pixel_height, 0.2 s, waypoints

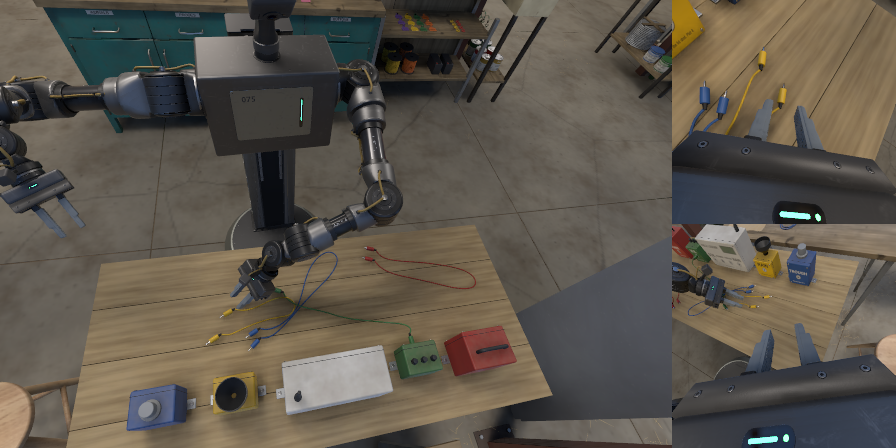R -522 712 387, 54 64 -55, -72 1 -70, 30. L -171 961 318, -57 73 -38, -56 0 83, 31. Camera 1020, 10 85 52, 99 -12 0

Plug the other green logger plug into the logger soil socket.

R069227308 L235301049500499500500
